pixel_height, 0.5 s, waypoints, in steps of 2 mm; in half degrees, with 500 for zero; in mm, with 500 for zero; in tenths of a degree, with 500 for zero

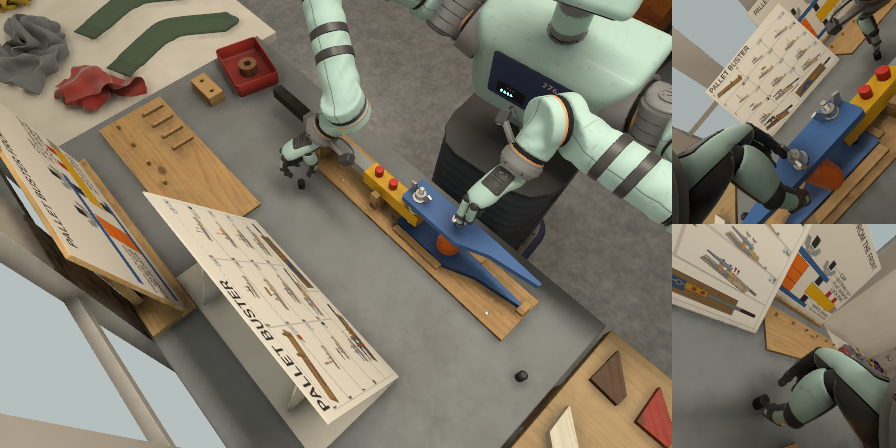R -87 767 554, 0 100 0, -100 0 -2, 16, tips 13 20 104, 13 60 106, 5 36 62. L 226 676 399, 1 100 0, 78 -1 63, 30, tips 13 -8 104, 13 -66 105, 6 -36 62. Base. Camera 1669, -1 87 49, 100 1 0

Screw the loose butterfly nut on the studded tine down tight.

R298172451500500500500t500500500i500500500m500500500 L470190496499485500502t500499500i500495500m500500499 B500500500
